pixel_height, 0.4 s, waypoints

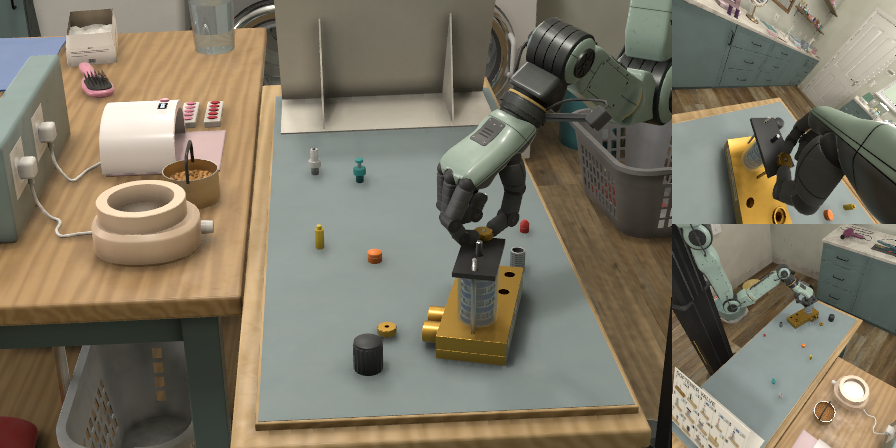R 166 666 1303, -3 100 -1, -88 -3 -47, 8, tips 19 36 129, 26 74 131, 8 54 90, -14 50 79. Base. Camera 808, -1 44 90, 100 3 0

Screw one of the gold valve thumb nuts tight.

R479239142500500500506t503495499i498504499m500500499r500500499 B500500500
